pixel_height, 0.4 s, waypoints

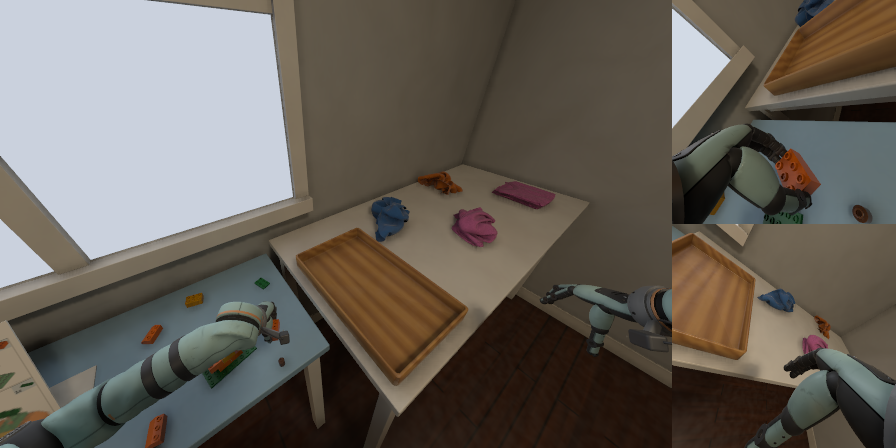R 434 392 236, 0 100 0, -2 0 100, 81, tips 13 -10 103, 18 89 104, 3 90 105. L -168 556 319, 1 100 0, 8 0 -100, 41, tips 13 -10 105, 17 -64 105, 3 -64 105. Base. Head -1 28. Camera 649, 0 58 82, 100 0 0

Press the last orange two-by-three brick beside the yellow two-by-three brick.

R567322257 L241329090499447501485t503467491i500523494m500512497 B500500500
